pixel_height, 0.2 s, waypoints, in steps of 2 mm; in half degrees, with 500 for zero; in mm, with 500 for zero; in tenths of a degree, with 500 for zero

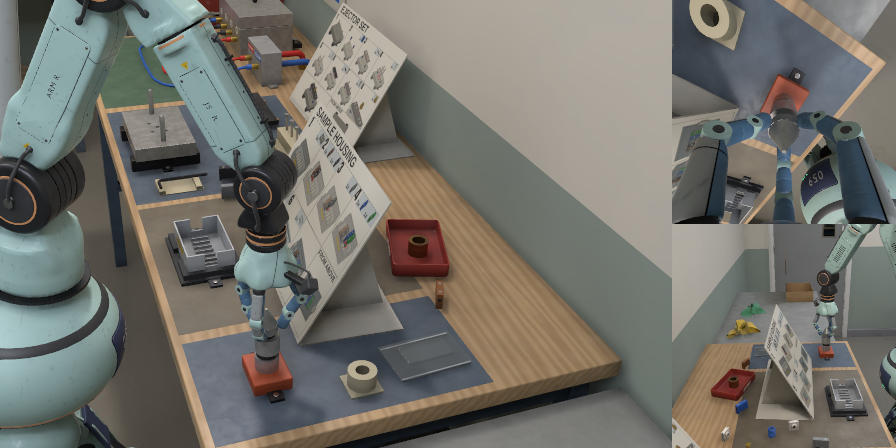R -82 823 1055, -1 100 0, -95 -1 -31, 34, tips 0 -25 146, 21 13 147, -22 12 147. Base. Camera 1784, 2 52 86, 100 -3 0

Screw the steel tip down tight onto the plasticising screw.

R265322481500475500510t500494499i505503499m495503499 B500500500
